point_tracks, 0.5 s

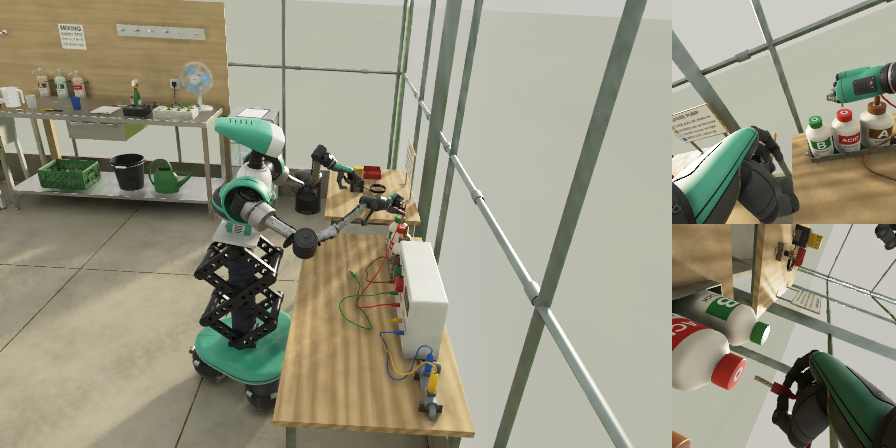R 309 -53 2032, 92 37 16, 3 -46 89, 1, tips 19 36 105, 18 58 107, 6 46 62, -10 44 55, -22 42 50. L 68 -163 2172, 22 96 19, -95 26 -17, 14, tips 18 -26 106, 17 -67 108, 7 -43 74, -10 -40 66, -22 -39 59. Base. Camera 1111, 5 -89 -45
0: (381.0, 200.6, 2.013)
1: (406.0, 211.9, 2.023)
2: (405.5, 209.8, 2.042)
3: (0.019, 0.036, 0.105)
4: (0.018, 0.058, 0.107)
5: (0.006, 0.046, 0.062)
6: (-0.010, 0.044, 0.055)
7: (-0.022, 0.042, 0.050)
10: (343.9, 162.9, 2.148)
11: (346.1, 189.0, 2.169)
12: (352.9, 187.2, 2.175)
13: (0.018, -0.026, 0.106)
14: (0.017, -0.067, 0.108)
15: (0.007, -0.043, 0.074)
16: (-0.010, -0.040, 0.066)
17: (-0.022, -0.039, 0.059)
base: (0.000, 0.000, 0.000)

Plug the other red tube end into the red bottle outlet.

0: (381.3, 201.3, 2.015)
1: (406.3, 212.6, 2.025)
2: (405.8, 210.5, 2.043)
3: (0.019, 0.049, 0.098)
4: (0.021, 0.043, 0.099)
5: (0.006, 0.045, 0.061)
6: (-0.010, 0.044, 0.054)
7: (-0.022, 0.043, 0.050)
10: (343.9, 162.9, 2.148)
11: (346.0, 189.0, 2.169)
12: (352.9, 187.2, 2.174)
13: (0.018, -0.027, 0.106)
14: (0.018, -0.067, 0.108)
17: (-0.021, -0.039, 0.059)
